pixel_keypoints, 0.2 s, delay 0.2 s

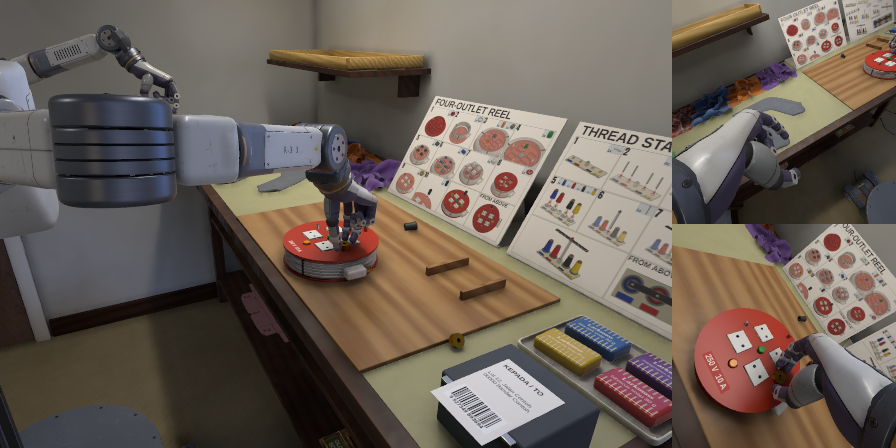R 14 28 828, -1 92 39, 53 -33 78, 26, tips 14 26 125, 24 67 125, 7 67 125, -10 40 66, -21 39 59. L -481 -317 1238, 10 99 3, -95 11 -30, 27, tips 15 -14 124, 21 -77 125, 6 -34 76, -9 -32 67, -20 -34 61. Base. Camera 1225, 0 -92 -39

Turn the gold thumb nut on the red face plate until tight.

R507429501509530496505515503t500500500i501501500m500500500r500500500l500500500 L322264500320329501335329499t500500500i500500500m500500500r500500501l501500501
